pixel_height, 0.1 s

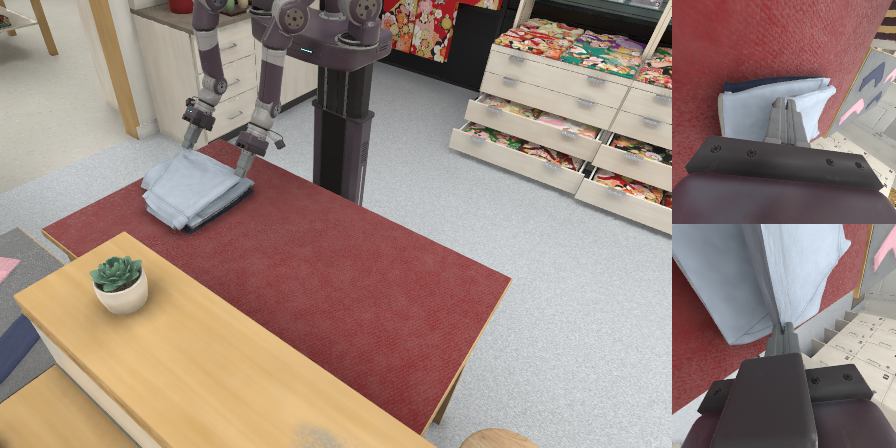R -456 806 1316, -40 77 -50, -46 -64 -62, 4. L -255 806 1166, -36 78 -50, -47 -62 -63, 3. Base. Camera 907, 3 65 76, 100 -5 0

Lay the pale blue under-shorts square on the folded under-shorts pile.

R190146089498498499496 L244174088499500501497 B500500500
